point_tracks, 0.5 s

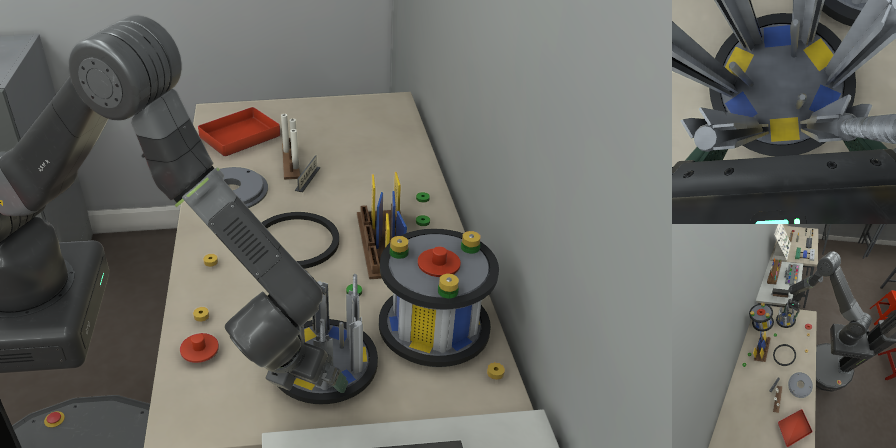R -45 237 1156, 25 42 87, 89 25 -38, 110. Base. Camera 903, -2 -81 -59
0: (283.6, 351.0, 1.051)
1: (271.9, 358.4, 1.180)
2: (343.3, 384.8, 1.131)
base: (0.000, 0.000, 0.000)

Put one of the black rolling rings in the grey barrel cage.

0: (283.4, 354.2, 1.058)
1: (271.5, 362.1, 1.186)
2: (342.4, 388.5, 1.138)
